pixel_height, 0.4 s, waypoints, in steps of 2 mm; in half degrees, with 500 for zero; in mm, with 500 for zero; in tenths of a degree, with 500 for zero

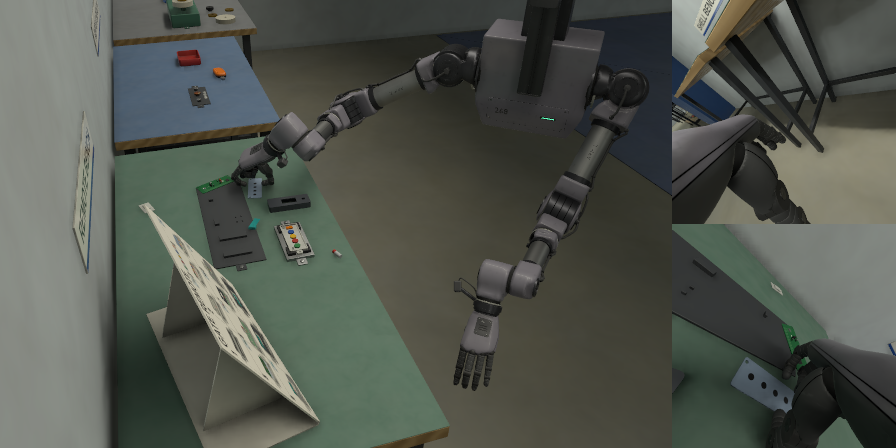R -229 871 1460, -3 98 22, -100 -4 6, 24, tips 15 19 109, 23 74 110, 5 44 74, -11 40 66, -27 38 59. L 316 1077 977, 0 100 0, 40 0 92, 96, tips 15 12 123, 26 -105 124, 5 -106 125, -16 -106 122, -40 -102 103. Base. Camera 1673, 0 57 82, 100 0 0

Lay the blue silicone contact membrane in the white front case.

R254185399499500501496t501504500i500496500m500500499r500501499l500500499 L466363298 B500500500
